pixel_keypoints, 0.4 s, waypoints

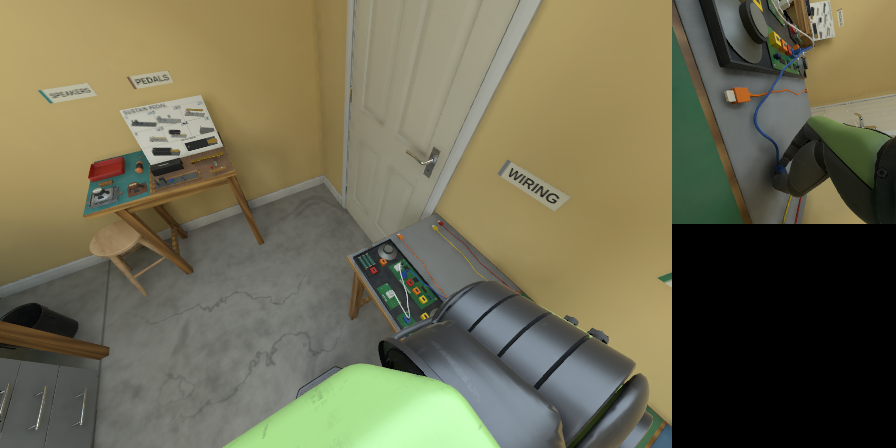R 548 265 837, 43 16 89, -71 -55 44, 5, tips 15 33 125, 15 61 125, 6 44 74, -10 40 66. Base. Head -29 52. Camera 836, 0 -62 -78

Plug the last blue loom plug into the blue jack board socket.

R652602487650604486640594493t500500499i500500500m500499500r500500500 B500500500
